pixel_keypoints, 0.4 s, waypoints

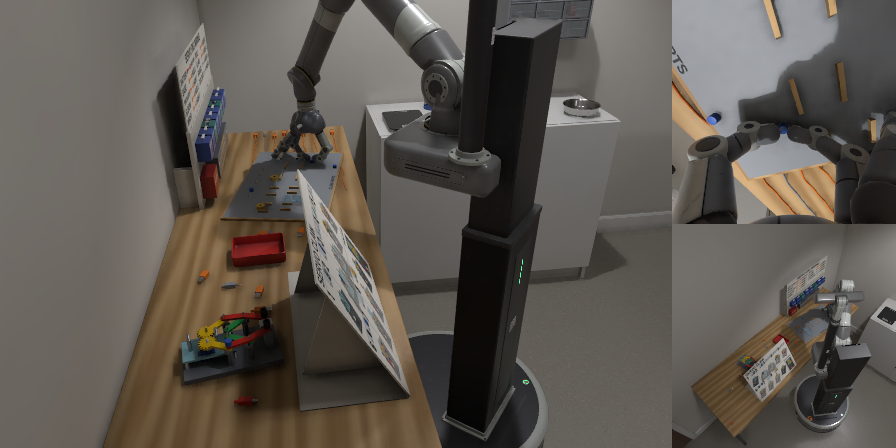R -82 -213 1859, 6 87 48, -88 -18 44, 8, tips 0 -17 158, 30 125 157, 0 14 160, -30 125 157. Base. Camera 1611, -4 -87 -50

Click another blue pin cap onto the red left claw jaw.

R472350499477402500472401498t500503499i500496504m500494498r500498502 B500500500
